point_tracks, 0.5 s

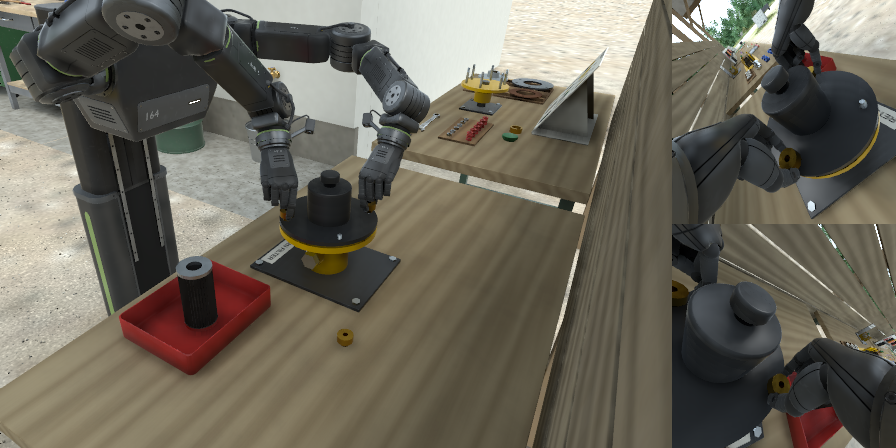R -92 -25 885, -4 86 52, 28 51 -82, 11, tips 13 23 104, 13 56 104, 5 37 53, -8 35 47, -18 35 43. L 68 -41 924, -3 85 52, 52 -43 73, 11, tips 13 -24 104, 12 -58 105, 5 -38 53, -9 -34 48, -18 -34 43. Base. Camera 572, 4 -86 -51
0: (285.2, 150.0, 0.823)
1: (284.4, 205.9, 0.897)
2: (287.6, 214.0, 0.872)
3: (0.013, 0.023, 0.104)
4: (0.013, 0.056, 0.104)
5: (0.005, 0.037, 0.053)
6: (-0.008, 0.035, 0.047)
7: (-0.018, 0.035, 0.043)
10: (373.7, 144.4, 0.861)
11: (373.2, 198.8, 0.935)
12: (365.7, 205.2, 0.912)
13: (0.013, -0.024, 0.104)
14: (0.012, -0.058, 0.105)
15: (0.005, -0.038, 0.053)
16: (-0.009, -0.034, 0.048)
17: (-0.018, -0.034, 0.043)
base: (0.000, 0.000, 0.000)

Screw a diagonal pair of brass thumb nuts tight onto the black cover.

0: (284.7, 149.1, 0.823)
1: (286.9, 206.7, 0.892)
2: (284.7, 211.8, 0.875)
3: (0.014, 0.039, 0.100)
4: (0.015, 0.042, 0.100)
6: (-0.008, 0.036, 0.047)
10: (373.0, 144.2, 0.862)
11: (371.9, 200.8, 0.929)
12: (363.9, 203.2, 0.919)
13: (0.014, -0.037, 0.100)
14: (0.015, -0.042, 0.101)
16: (-0.009, -0.035, 0.047)
17: (-0.018, -0.035, 0.042)
